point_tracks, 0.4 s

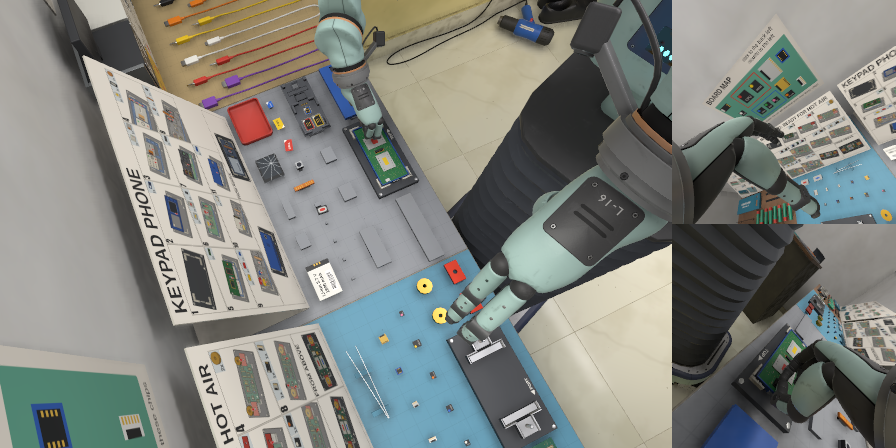R 61 -180 897, 1 34 94, 42 85 -32, 0, tips 14 33 88, 16 42 89, 6 36 55. L 125 36 343, 1 34 94, 71 -66 23, 81, tips 13 10 103, 18 -89 104, 3 -90 105. Base. Camera 799, -1 -34 -94
0: (370.2, 92.8, 0.784)
1: (364.3, 126.2, 0.900)
2: (368.9, 134.3, 0.894)
3: (0.014, 0.033, 0.088)
4: (0.016, 0.042, 0.089)
5: (0.006, 0.036, 0.055)
10: (583.4, 213.7, 0.230)
11: (544.7, 226.3, 0.354)
12: (459.4, 319.4, 0.331)
13: (0.013, 0.010, 0.103)
14: (0.018, -0.089, 0.104)
15: (0.003, -0.090, 0.105)
base: (0.000, 0.000, 0.000)

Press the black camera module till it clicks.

0: (368.9, 90.6, 0.779)
1: (363.2, 124.5, 0.895)
2: (367.9, 132.8, 0.889)
3: (0.015, 0.035, 0.089)
4: (0.016, 0.044, 0.090)
5: (0.006, 0.036, 0.058)
10: (575.1, 212.3, 0.230)
11: (539.8, 225.5, 0.354)
12: (454.2, 318.4, 0.332)
